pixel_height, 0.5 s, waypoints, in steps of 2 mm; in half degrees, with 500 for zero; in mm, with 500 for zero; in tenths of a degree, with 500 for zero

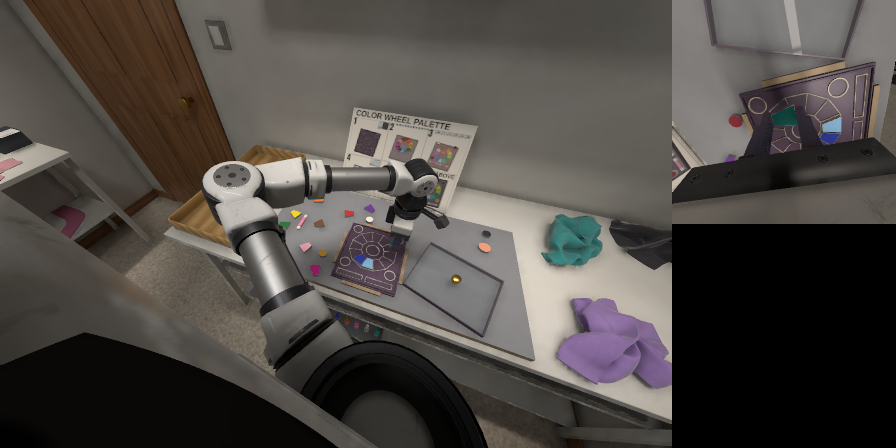R 178 521 395, 0 100 1, -36 1 -93, 32. Base. Camera 1360, 0 75 66, 100 0 0

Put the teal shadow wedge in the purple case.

R379257410499442500494
